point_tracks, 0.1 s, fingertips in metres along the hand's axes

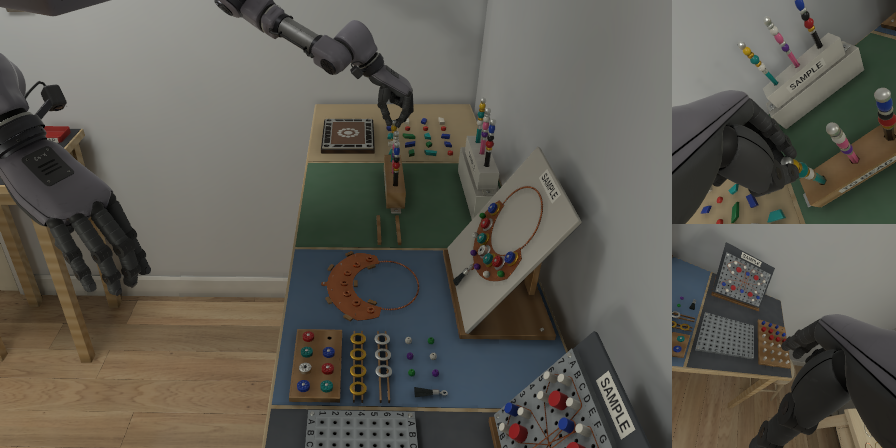R -270 35 684, 1 83 55, 87 26 -42, 96, tips 15 -12 123, 26 105 124, 5 106 125, -16 106 122, -40 102 103. L 145 -256 1504, 1 83 56, -100 -3 6, 5, tips 15 -35 124, 21 -56 126, 5 -56 125, -12 -42 56, -28 -39 52. Base. Camera 777, -1 -83 -55
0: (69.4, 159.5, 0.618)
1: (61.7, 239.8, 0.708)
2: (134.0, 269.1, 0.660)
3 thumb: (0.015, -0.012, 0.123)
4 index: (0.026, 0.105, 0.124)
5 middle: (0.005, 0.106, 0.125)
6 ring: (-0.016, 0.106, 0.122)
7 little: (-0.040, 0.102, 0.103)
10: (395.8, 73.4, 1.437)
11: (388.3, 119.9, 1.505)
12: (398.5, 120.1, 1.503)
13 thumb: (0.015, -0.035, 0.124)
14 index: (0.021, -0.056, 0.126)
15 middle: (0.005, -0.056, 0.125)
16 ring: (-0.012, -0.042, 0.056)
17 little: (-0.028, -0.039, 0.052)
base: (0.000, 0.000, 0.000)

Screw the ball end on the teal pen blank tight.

0: (69.3, 159.4, 0.618)
1: (61.5, 239.9, 0.708)
2: (133.8, 269.1, 0.660)
10: (395.7, 73.0, 1.439)
11: (389.7, 119.1, 1.509)
12: (397.2, 120.5, 1.501)
13 thumb: (0.017, -0.050, 0.119)
14 index: (0.020, -0.046, 0.122)
15 middle: (0.005, -0.050, 0.122)
17 little: (-0.028, -0.040, 0.051)
